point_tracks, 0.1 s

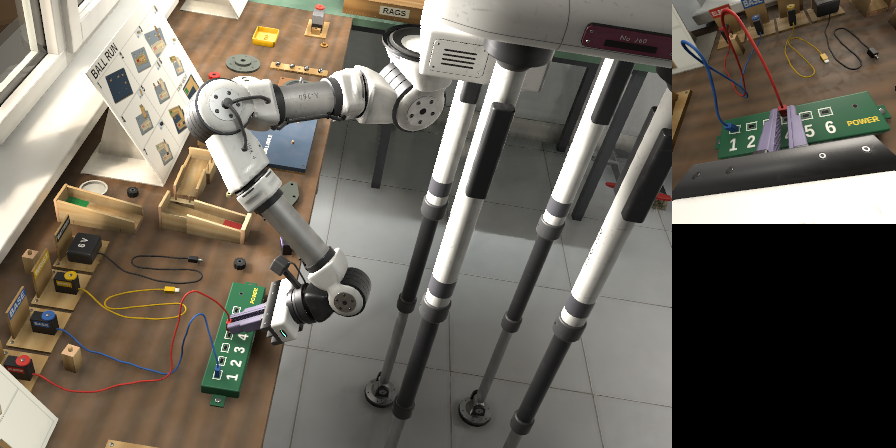R -176 176 1268, -89 28 36, 11 -64 76, 11. Base. Camera 1764, 12 -75 -65
0: (294.6, 305.9, 1.225)
1: (234.2, 328.8, 1.257)
2: (237.8, 315.8, 1.280)
base: (0.000, 0.000, 0.000)

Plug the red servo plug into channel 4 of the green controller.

0: (294.3, 307.8, 1.228)
1: (234.7, 328.3, 1.264)
2: (237.1, 319.9, 1.279)
